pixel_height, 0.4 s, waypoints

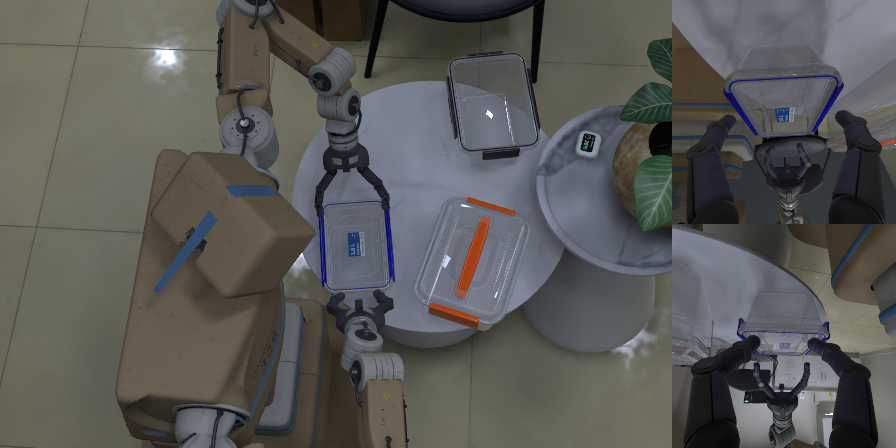R -67 1832 682, -4 71 71, -100 0 -6, 55, tips 0 -36 146, 0 36 146. L -80 1821 873, 7 83 -56, 100 -3 7, 119, tips 0 69 146, 0 -66 147. Camera 1945, -6 91 42, 100 6 0

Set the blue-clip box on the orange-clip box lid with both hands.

R358296112500500500501t500500500i500500500 L350188118506499496472t500488500i500520500
